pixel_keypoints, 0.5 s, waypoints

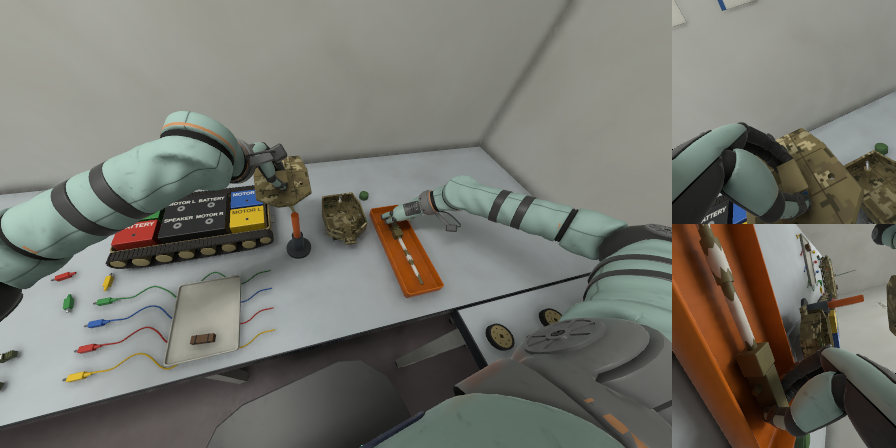R 168 -13 682, -20 18 96, -96 15 -23, 12, tips 13 27 104, 18 52 105, 4 52 105. L -113 -95 457, 36 40 84, 28 81 -51, 33, tips 13 -16 104, 19 -61 105, 3 -62 105. Base. Head -22 43. Camera 1322, 6 -61 -79

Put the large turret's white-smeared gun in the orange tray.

R575480506557493503551494507t502519492i499487495m500492497 L402365500445440509443420492t504477494i498515496m500508498 B500500500
